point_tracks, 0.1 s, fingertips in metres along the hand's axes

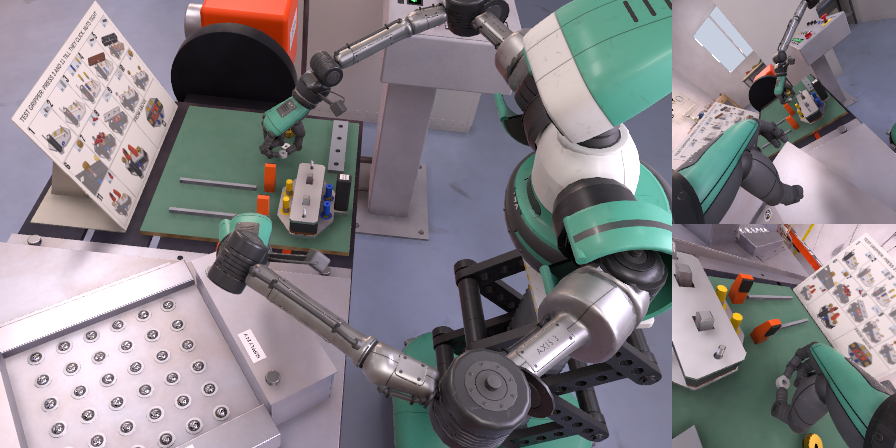R -122 -153 1400, -8 68 73, -89 28 -35, 6, tips 18 31 106, 18 62 107, 7 44 68, -10 40 60, -21 40 54. L -123 58 995, -8 51 85, 1 86 -51, 67, tips 15 -6 125, 24 -88 126, 6 -88 125, -10 -40 66, -21 -39 59. Base. Camera 951, 7 -68 -73
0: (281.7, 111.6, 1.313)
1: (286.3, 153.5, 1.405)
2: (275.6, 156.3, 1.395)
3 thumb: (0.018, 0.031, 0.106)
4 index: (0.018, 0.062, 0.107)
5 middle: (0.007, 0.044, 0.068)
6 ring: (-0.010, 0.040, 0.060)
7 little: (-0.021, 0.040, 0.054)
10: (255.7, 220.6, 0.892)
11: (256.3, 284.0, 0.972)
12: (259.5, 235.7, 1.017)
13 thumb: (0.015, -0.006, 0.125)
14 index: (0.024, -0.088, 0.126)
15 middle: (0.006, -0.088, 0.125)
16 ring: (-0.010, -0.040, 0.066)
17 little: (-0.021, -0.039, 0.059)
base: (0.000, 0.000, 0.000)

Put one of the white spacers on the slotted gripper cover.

0: (282.2, 96.9, 1.277)
1: (286.7, 140.9, 1.369)
2: (276.3, 143.5, 1.360)
3 thumb: (0.017, 0.031, 0.106)
4 index: (0.018, 0.059, 0.106)
5 middle: (0.007, 0.044, 0.067)
6 ring: (-0.010, 0.041, 0.058)
7 little: (-0.021, 0.040, 0.053)
10: (255.9, 220.6, 0.892)
11: (256.5, 284.2, 0.972)
12: (259.6, 235.6, 1.017)
16 ring: (-0.010, -0.040, 0.065)
